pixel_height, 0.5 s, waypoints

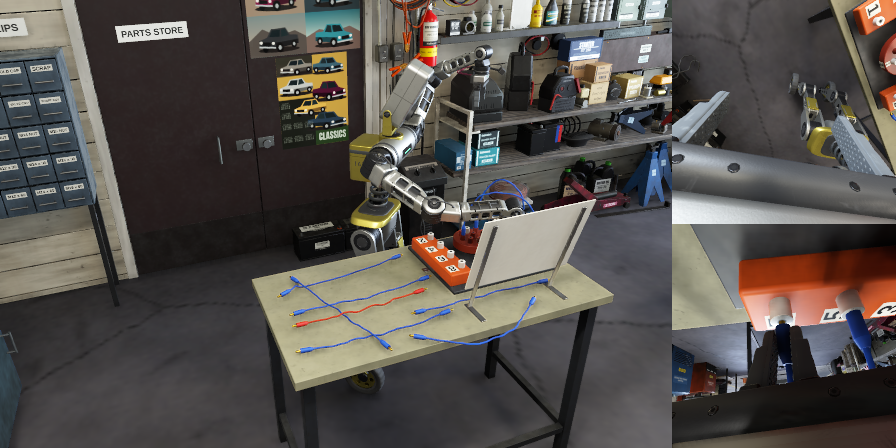R 728 1035 1861, 53 80 29, -49 2 87, 15. L 618 631 2415, 0 100 0, -42 0 -91, 110. Base. Camera 1151, -2 45 89, 100 4 0

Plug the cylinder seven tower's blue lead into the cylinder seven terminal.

R530243094500501504485 L479100520 B499500500
